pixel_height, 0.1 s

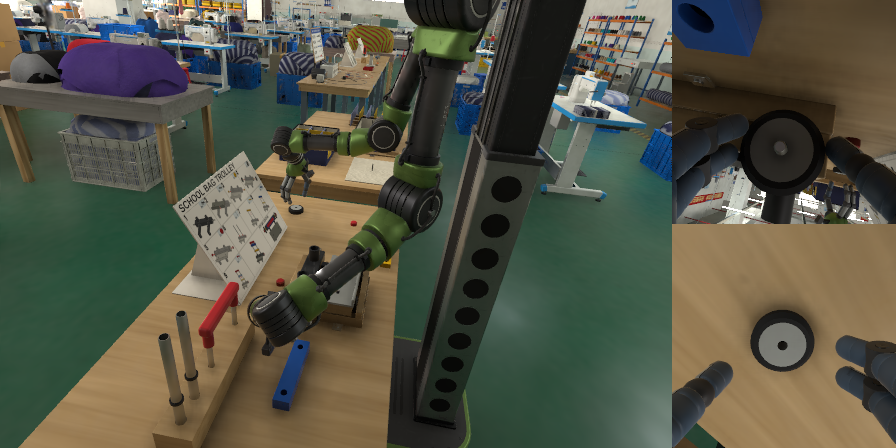R -106 618 1306, -1 100 -1, -65 -2 -76, 69, tips 0 -44 146, 12 43 147, -12 43 146. L -59 625 684, 32 63 71, -94 14 31, 55, tips 0 37 145, 12 -32 146, -12 -39 147. Base. Camera 685, 3 49 87, 100 -7 0

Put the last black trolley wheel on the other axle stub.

R296195066500501500501t500500500i500500500m500501500 L288315068500500500512t500506500i500490501m500497500
